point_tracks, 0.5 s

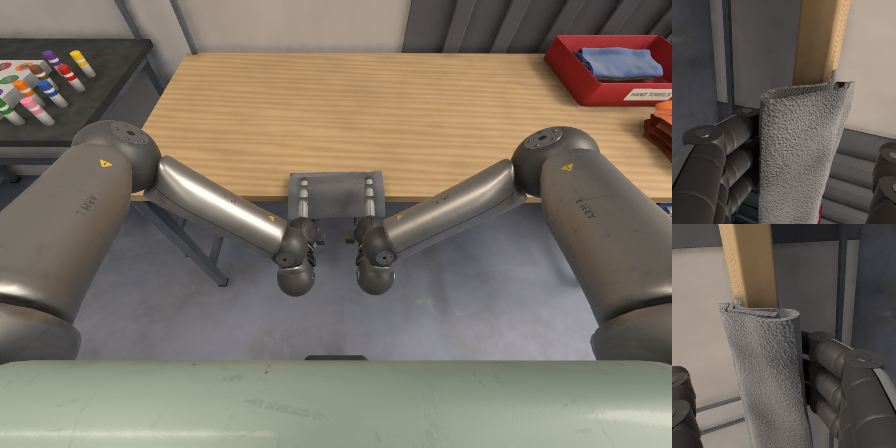R 81 -42 735, 1 -63 78, -1 78 63, 78, tips 0 -86 140, 23 10 146, 0 10 147, -23 10 147. L -79 -38 735, 1 -62 78, 0 -78 -62, 78, tips 0 86 140, 23 -10 147, 0 -10 147, -23 -10 147. Base. Head 0 57. Camera 1379, 0 -54 -84
0: (369.1, 237.4, 0.642)
1: (366.5, 192.1, 0.704)
2: (363.7, 221.7, 0.766)
3: (0.000, -0.086, 0.140)
4: (0.023, 0.010, 0.146)
5: (0.000, 0.010, 0.147)
6: (-0.023, 0.010, 0.147)
10: (301.0, 238.7, 0.641)
11: (304.4, 193.4, 0.704)
12: (306.9, 223.2, 0.765)
13: (0.000, 0.086, 0.140)
14: (0.023, -0.010, 0.147)
15: (0.000, -0.010, 0.147)
16: (-0.023, -0.010, 0.147)
base: (0.000, 0.000, 0.000)
head: (0.000, 1.000)

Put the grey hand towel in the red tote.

0: (370.3, 238.1, 0.623)
1: (367.6, 191.4, 0.685)
2: (364.6, 221.7, 0.746)
6: (-0.023, 0.011, 0.147)
10: (300.0, 239.4, 0.621)
11: (303.5, 192.7, 0.684)
12: (306.2, 223.2, 0.745)
13: (0.000, 0.086, 0.141)
